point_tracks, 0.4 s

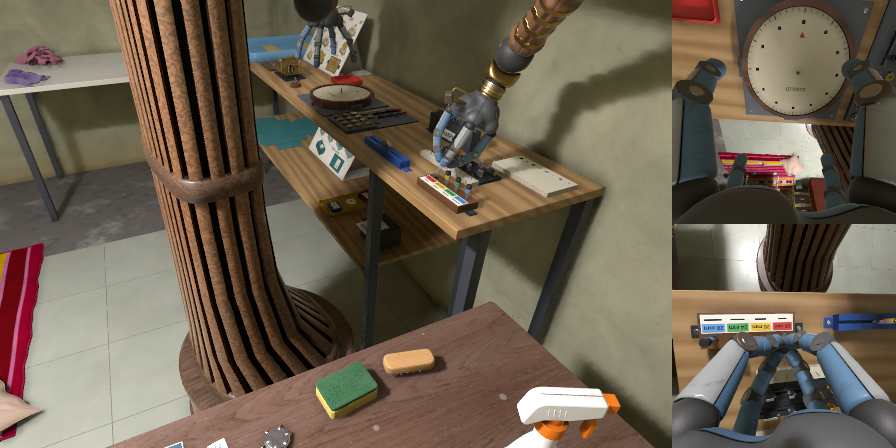R 283 -167 1116, -42 77 48, 30 -38 87, 9, tips 0 -14 179, 15 0 179, 1 14 179, -14 0 179. L -39 -633 1646, 0 84 55, 96 15 -22, 195, tips 0 110 179, 110 0 179, 0 -110 179, -110 0 179. Base. Camera 1447, 0 -84 -55
0: (472.4, 116.5, 1.059)
1: (445.1, 159.4, 1.103)
2: (445.9, 156.5, 1.129)
3: (0.000, -0.014, 0.179)
4: (0.015, 0.000, 0.179)
5: (0.001, 0.014, 0.179)
6: (-0.014, 0.000, 0.179)
10: (324.4, 20.9, 1.580)
11: (352.4, 57.4, 1.622)
12: (297.8, 53.7, 1.670)
13: (0.000, 0.110, 0.179)
14: (0.110, 0.000, 0.179)
15: (0.000, -0.110, 0.179)
16: (-0.110, 0.000, 0.179)
base: (0.000, 0.000, 0.000)

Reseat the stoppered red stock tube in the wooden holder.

0: (472.6, 119.0, 1.062)
1: (445.7, 161.3, 1.111)
2: (446.0, 159.2, 1.128)
3: (0.000, -0.010, 0.177)
4: (0.010, -0.001, 0.177)
5: (0.001, 0.008, 0.176)
6: (-0.011, 0.000, 0.177)
